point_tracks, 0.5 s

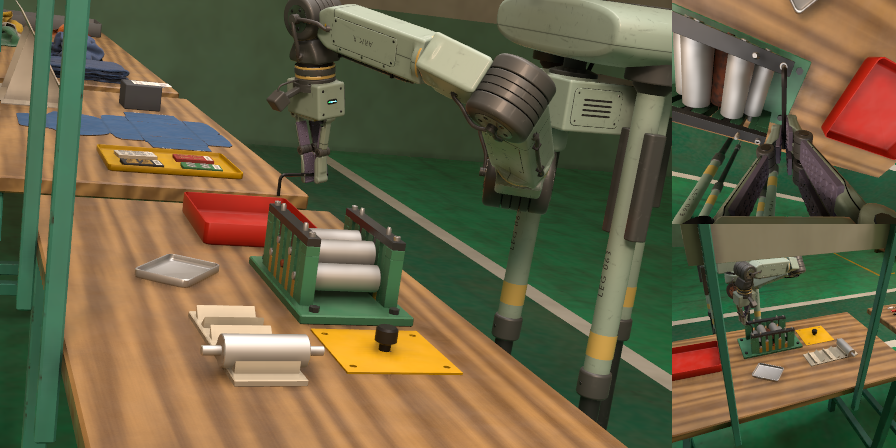R -30 -84 1779, 2 94 33, -61 -25 75, 3. Base. Camera 474, 13 -97 -22
0: (314.7, 96.3, 1.739)
1: (320.8, 172.0, 1.770)
2: (312.0, 168.8, 1.788)
base: (0.000, 0.000, 0.000)

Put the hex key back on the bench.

0: (271.1, 89.6, 1.756)
1: (275.3, 164.6, 1.789)
2: (265.4, 162.4, 1.800)
